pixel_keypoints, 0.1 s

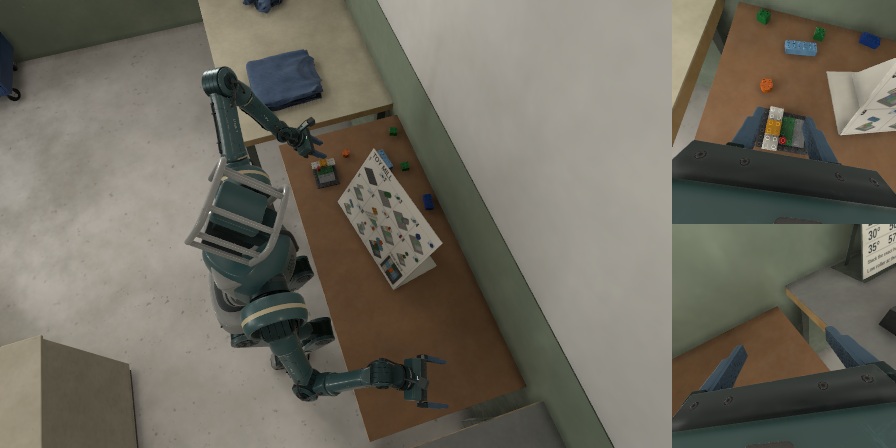R 309 464 1230, 88 26 39, -7 89 -44, 110. L -58 -291 1650, 65 17 74, 25 87 -42, 54. Base. Camera 1503, -2 -43 -90

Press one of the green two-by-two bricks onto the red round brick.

R571728500 B500521500
